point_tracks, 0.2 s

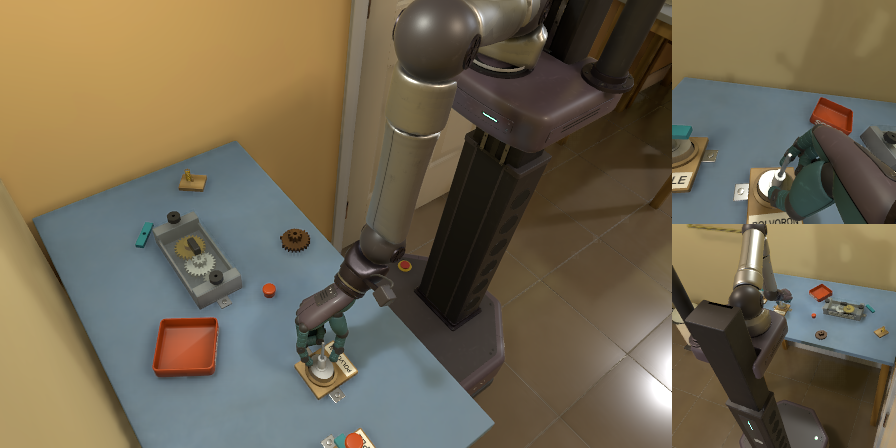R -26 234 917, 2 90 43, -98 11 -19, 16, tips 15 25 124, 15 68 126, 7 43 70, -10 41 61, -22 39 56. Base. Camera 899, 6 -67 -74
0: (317.9, 298.9, 0.865)
1: (330.1, 354.8, 0.920)
2: (310.1, 358.0, 0.914)
3: (0.015, 0.025, 0.124)
4: (0.015, 0.068, 0.126)
5: (0.007, 0.043, 0.070)
6: (-0.010, 0.041, 0.061)
7: (-0.022, 0.039, 0.056)
base: (0.000, 0.000, 0.000)

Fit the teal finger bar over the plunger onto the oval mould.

0: (317.8, 297.8, 0.864)
1: (329.8, 353.8, 0.919)
2: (310.1, 357.0, 0.913)
5: (0.006, 0.044, 0.072)
6: (-0.010, 0.040, 0.065)
7: (-0.022, 0.040, 0.058)
